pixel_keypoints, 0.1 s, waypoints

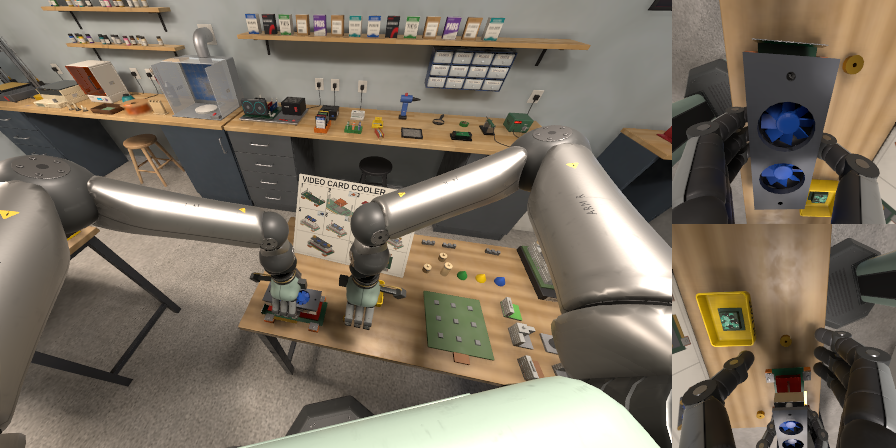R 64 220 606, 0 69 73, -19 71 -67, 69, tips 0 -44 145, 23 43 147, 0 43 147, -23 43 147. L -127 225 665, 1 67 74, 20 -73 66, 50, tips 0 35 144, 23 -33 147, 0 -33 147, -23 -33 147. Base. Head -10 46. Camera 709, 0 -69 -72

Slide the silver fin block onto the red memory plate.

R527587500524595504520646495t500500500i500500500m500500500r500501500 L450584514459601503454626518t500474492i500516496m500515496r500516496 B500500500 E502500
